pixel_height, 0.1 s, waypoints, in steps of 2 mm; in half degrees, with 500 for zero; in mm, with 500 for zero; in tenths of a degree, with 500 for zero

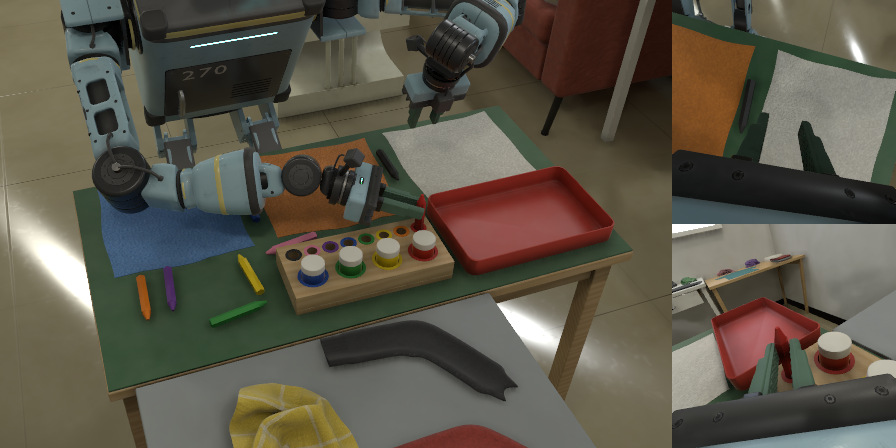R 153 884 1037, 96 22 -15, -15 0 -99, 15. L 183 861 1277, -13 94 32, 94 1 35, 37. Base. Camera 1731, 1 67 75, 100 -1 0

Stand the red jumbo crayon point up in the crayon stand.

R416209421500500500494 L423118435500499500500 B500500500
